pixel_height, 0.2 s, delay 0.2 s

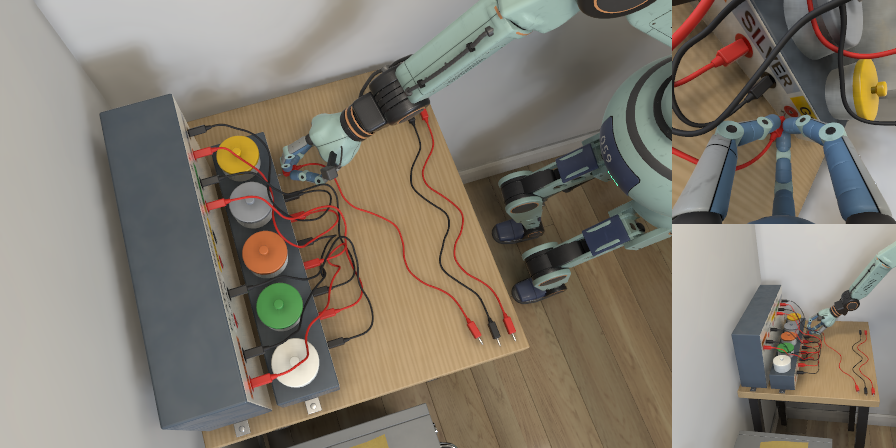R -99 978 453, -72 68 -17, -53 -37 77, 7, tips 0 -13 146, 6 4 143, -13 7 147. Camera 1026, -2 94 33, 100 2 0

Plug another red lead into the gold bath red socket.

R294165048500499501493t500505498i499499500m507493496
